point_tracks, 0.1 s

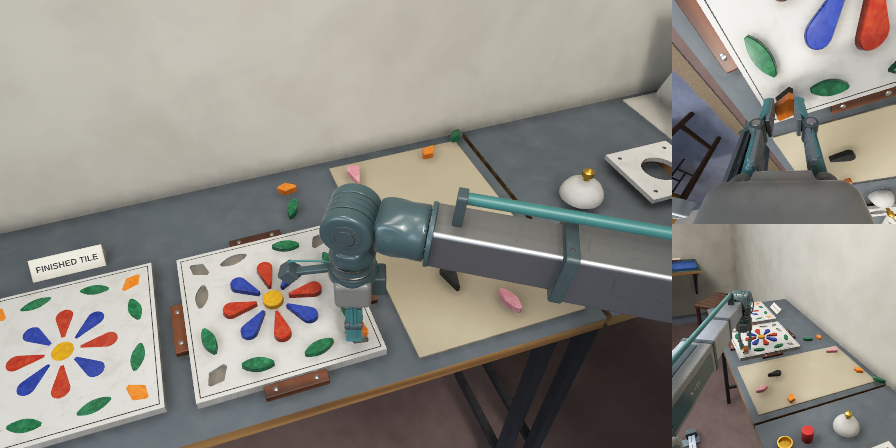R 29 156 880, 4 71 70, 4 -70 71, 24. Base. Camera 780, -4 -71 -70
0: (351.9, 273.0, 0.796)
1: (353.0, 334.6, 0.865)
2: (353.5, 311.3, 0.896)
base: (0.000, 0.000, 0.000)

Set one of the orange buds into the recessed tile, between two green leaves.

0: (352.1, 273.5, 0.798)
1: (353.1, 332.5, 0.870)
2: (353.6, 314.5, 0.894)
